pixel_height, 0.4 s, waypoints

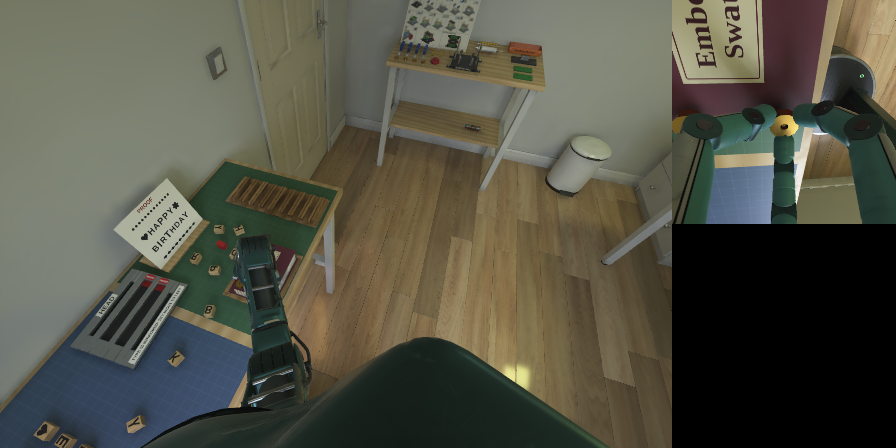R -204 799 394, 9 99 -11, 68 -14 -72, 18, tips 0 -17 152, 15 9 152, -16 9 152. Base. Head -52 52. Camera 870, 0 79 62, 100 0 0

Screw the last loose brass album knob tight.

R263289071502527500502t500498500i501501500m499500500 B500500500
